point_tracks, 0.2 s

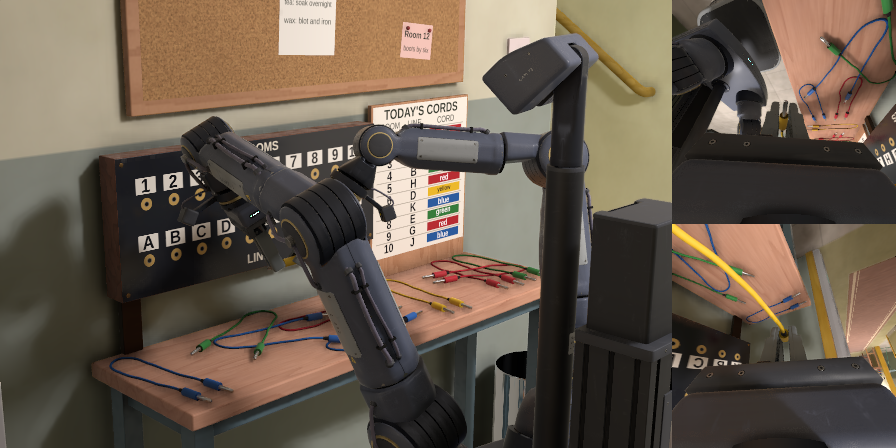R -60 54 1572, -57 82 -3, 37 22 -90, 12. L -100 61 1556, 43 82 37, -38 -21 90, 13. Base. Camera 630, 0 -97 -24
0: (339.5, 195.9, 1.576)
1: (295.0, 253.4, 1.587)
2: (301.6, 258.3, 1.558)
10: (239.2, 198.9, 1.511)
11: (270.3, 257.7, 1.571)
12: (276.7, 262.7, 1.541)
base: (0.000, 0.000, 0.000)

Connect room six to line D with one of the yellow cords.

0: (339.7, 195.9, 1.576)
1: (296.3, 254.3, 1.581)
2: (300.5, 257.3, 1.563)
10: (239.1, 198.8, 1.511)
11: (269.1, 256.8, 1.576)
12: (277.8, 263.6, 1.535)
